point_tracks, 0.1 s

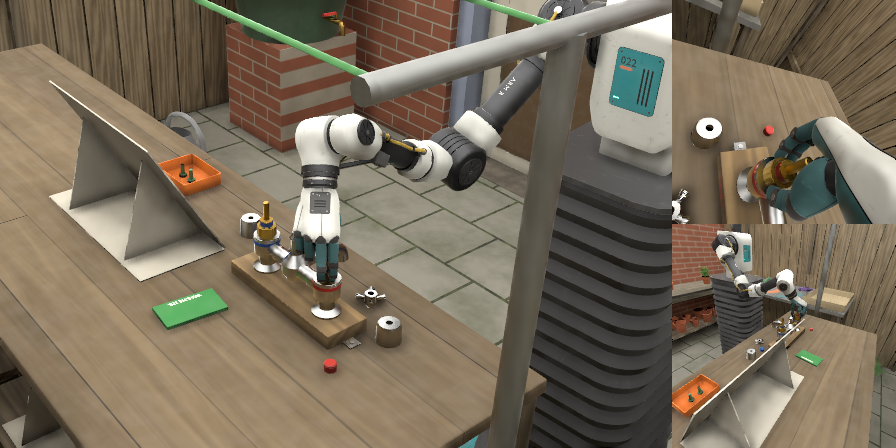R -15 75 1494, -1 86 52, -2 52 -86, 30, tips 15 25 124, 24 69 125, 6 69 125, -10 41 58, -21 40 52. Base. Camera 949, 2 -86 -51
0: (326.8, 206.4, 1.432)
1: (326.6, 258.8, 1.516)
2: (325.8, 275.0, 1.473)
3: (0.015, 0.025, 0.124)
4: (0.024, 0.069, 0.125)
5: (0.006, 0.069, 0.125)
6: (-0.010, 0.041, 0.058)
7: (-0.021, 0.040, 0.052)
base: (0.000, 0.000, 0.000)

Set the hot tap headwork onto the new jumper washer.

0: (327.0, 206.8, 1.432)
1: (330.8, 262.6, 1.507)
2: (321.3, 272.2, 1.481)
3: (0.016, 0.039, 0.120)
4: (0.023, 0.062, 0.123)
5: (0.006, 0.060, 0.122)
6: (-0.011, 0.042, 0.057)
7: (-0.021, 0.041, 0.051)
